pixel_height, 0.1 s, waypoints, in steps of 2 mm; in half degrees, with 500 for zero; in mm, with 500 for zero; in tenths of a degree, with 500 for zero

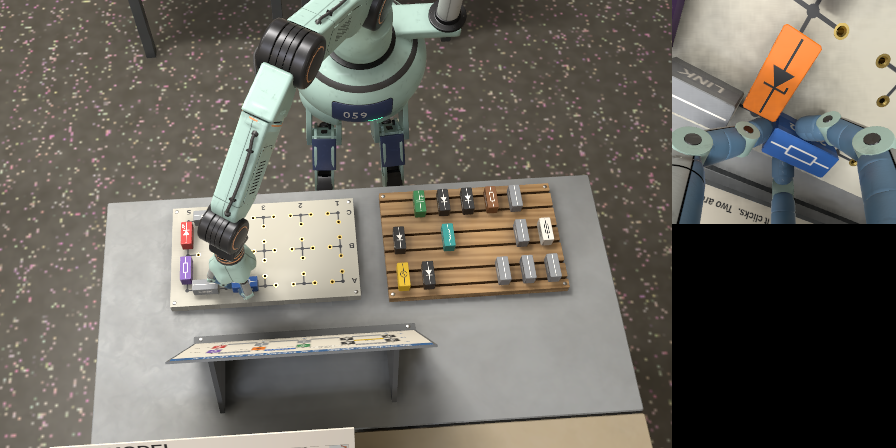R -221 1652 724, 0 100 0, 100 0 7, 21, tips 0 -18 145, 17 9 145, -17 9 144. Base. Camera 2478, -1 89 46, 100 1 0

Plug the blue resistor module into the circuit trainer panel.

R237283412500500499487t500502499i498499499m502499499 B499500500
